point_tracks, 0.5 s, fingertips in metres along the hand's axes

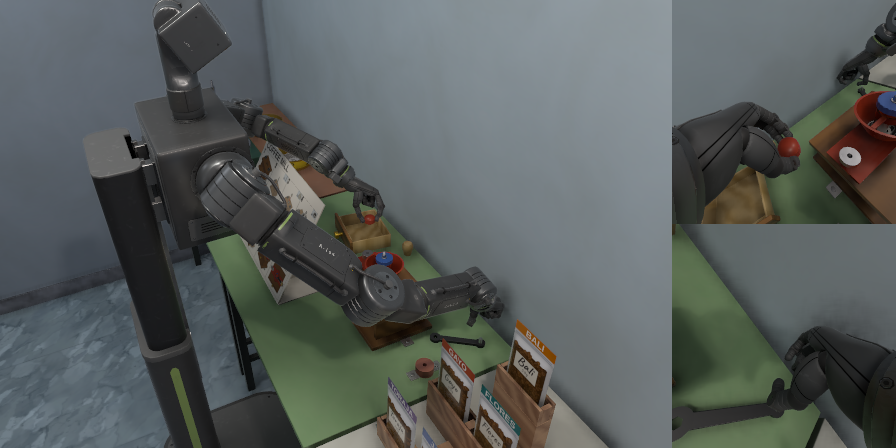R 348 234 1407, -7 80 60, 70 -39 60, 17, tips 14 18 90, 14 61 92, 6 36 62, -8 34 56, -18 33 50. L 90 -16 1529, 12 97 22, -98 16 -14, 23, tips 12 -20 104, 20 -56 105, 5 -57 105, -9 -36 47, -18 -35 43. Base. Camera 1058, -5 -82 -57
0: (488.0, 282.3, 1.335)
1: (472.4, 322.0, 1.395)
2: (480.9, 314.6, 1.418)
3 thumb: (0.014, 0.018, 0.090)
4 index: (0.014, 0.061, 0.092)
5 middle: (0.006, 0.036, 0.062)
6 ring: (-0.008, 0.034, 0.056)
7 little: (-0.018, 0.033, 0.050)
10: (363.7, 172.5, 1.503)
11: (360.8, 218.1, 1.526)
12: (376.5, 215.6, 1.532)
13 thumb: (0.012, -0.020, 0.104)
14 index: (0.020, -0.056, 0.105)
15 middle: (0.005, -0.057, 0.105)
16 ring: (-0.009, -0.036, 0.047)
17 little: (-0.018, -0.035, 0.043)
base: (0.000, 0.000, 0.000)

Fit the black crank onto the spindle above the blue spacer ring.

0: (473.8, 294.2, 1.329)
1: (462.5, 335.5, 1.385)
2: (465.3, 325.1, 1.414)
3 thumb: (0.013, 0.018, 0.090)
4 index: (0.013, 0.061, 0.092)
5 middle: (0.006, 0.037, 0.061)
10: (363.7, 172.5, 1.503)
11: (363.6, 217.7, 1.527)
12: (373.8, 216.1, 1.531)
13 thumb: (0.014, -0.029, 0.102)
14 index: (0.019, -0.052, 0.104)
15 middle: (0.006, -0.052, 0.103)
